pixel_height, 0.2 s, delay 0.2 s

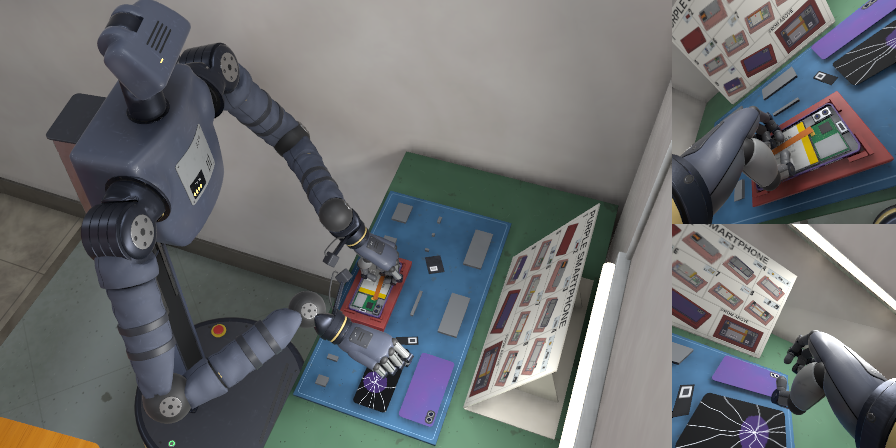R 56 1427 789, 44 89 -7, 77 -42 -48, 11, tips 18 28 107, 18 66 108, 7 43 74, -10 40 66, -21 39 60. L 33 1517 1053, 0 100 0, -96 0 30, 6, tips 17 -32 106, 18 -62 108, 7 -43 75, -10 -40 66, -21 -39 60. Camera 1548, -4 78 63, 100 5 0

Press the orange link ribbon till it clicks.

R395362120500500500501t500500500i500500500m500500499r500500500l500500500 L381281030500508497501t500500501i500500501m500500500r500500500l500500499
